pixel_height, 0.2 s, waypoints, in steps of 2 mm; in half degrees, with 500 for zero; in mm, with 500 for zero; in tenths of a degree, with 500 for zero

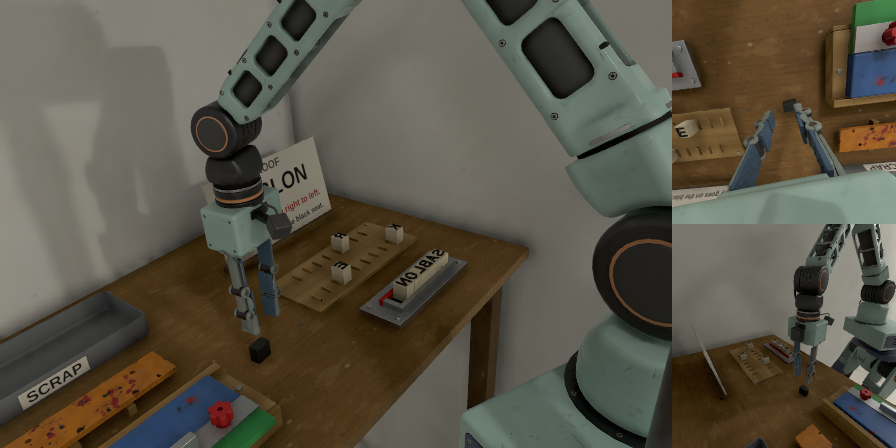R -146 482 671, 1 100 0, -52 0 -85, 36. Base. Camera 1400, -3 46 89, 100 7 0

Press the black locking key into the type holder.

R253322451500507501500 B500500500
